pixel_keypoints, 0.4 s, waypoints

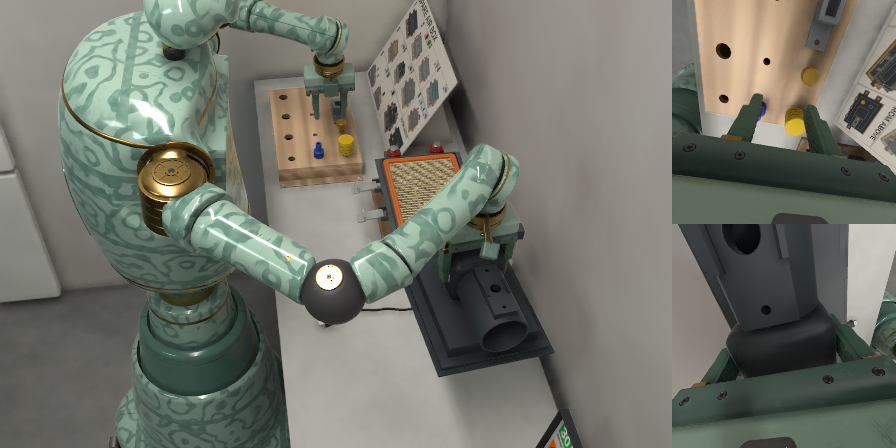R 227 73 1427, 1 70 71, -97 17 -16, 91. L -14 -261 2020, 1 69 72, 99 -9 8, 50. Base. Camera 1397, -1 -70 -72

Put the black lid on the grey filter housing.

R628379567647450561597462566 L492269500508330500478334500 B500500500
